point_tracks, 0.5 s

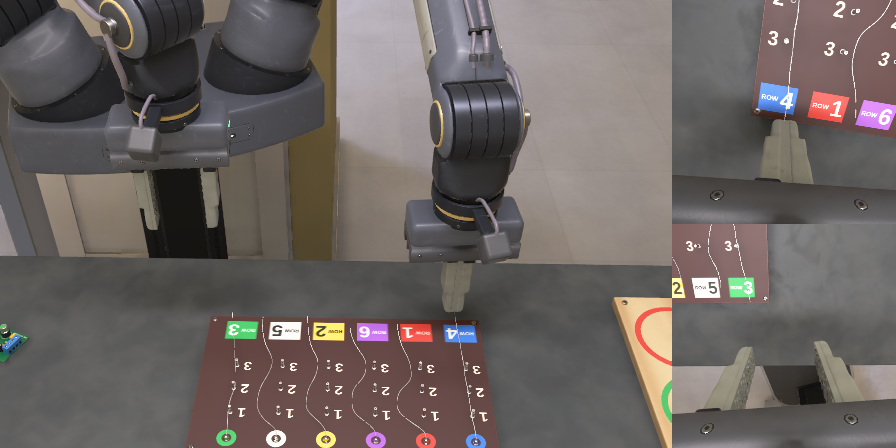R -159 -10 816, -1 77 63, -100 4 -5, 50. L 127 80 859, 0 78 63, -100 4 -5, 0. Camera 652, 0 -77 -63
0: (166.1, 113.2, 0.740)
1: (215.2, 212.0, 0.818)
2: (146.9, 214.3, 0.814)
10: (463.8, 209.7, 0.784)
11: (443.0, 297.4, 0.858)
12: (461.2, 296.6, 0.859)

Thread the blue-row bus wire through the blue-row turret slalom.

0: (166.3, 113.2, 0.740)
1: (215.3, 212.0, 0.818)
2: (147.1, 214.4, 0.814)
10: (487.8, 215.3, 0.789)
11: (464.9, 301.5, 0.864)
12: (483.0, 300.6, 0.865)
